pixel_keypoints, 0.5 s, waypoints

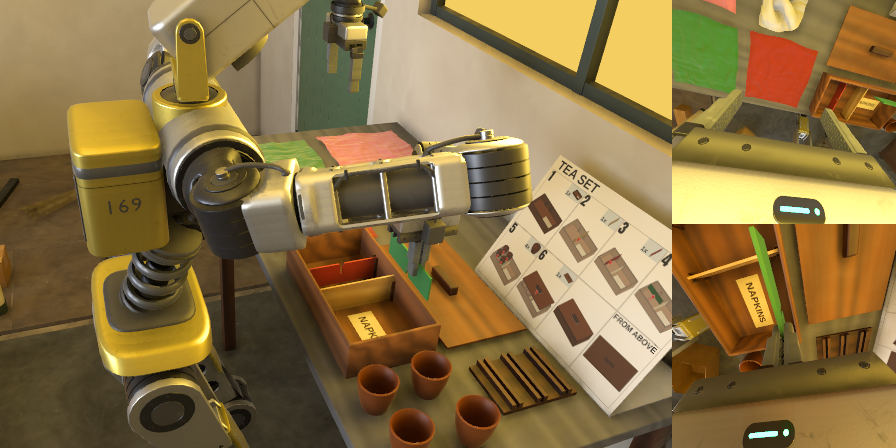R 142 76 1112, -7 85 53, 93 -13 34, 3. L 14 -312 1336, -7 84 54, 37 52 -77, 110. Base. Camera 803, 7 -84 -53

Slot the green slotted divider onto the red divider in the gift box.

R522436585512518582520516580 L510194500 B500500500
